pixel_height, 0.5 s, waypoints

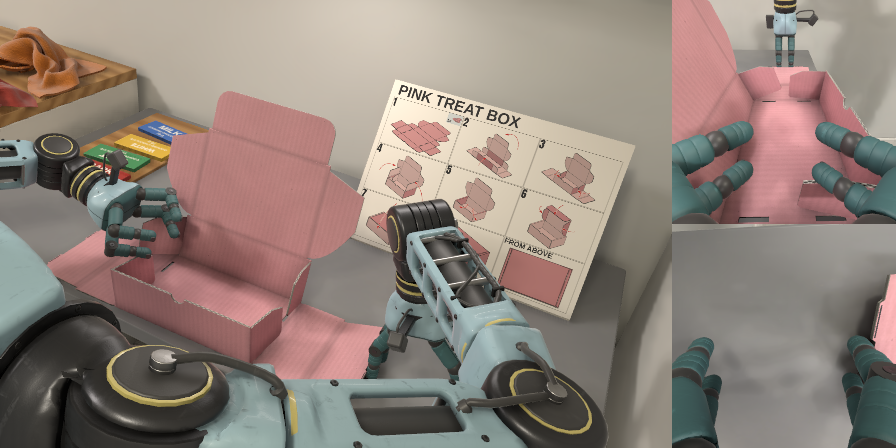R 182 598 583, 17 98 -8, -88 19 43, 111, tips 19 -66 131, 19 61 133, -19 62 133, -19 -66 131. L -194 545 764, 87 28 -41, -43 1 -90, 44, tips 18 30 114, 19 -30 114, -19 -33 116, -19 31 114. Base. Camera 633, 6 54 84, 99 -11 0

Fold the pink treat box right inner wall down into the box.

R384328090509500520501i500509497m500506498r500500500 L166241084498500498501t500500500i500500500m500488497r500529497 B500500501
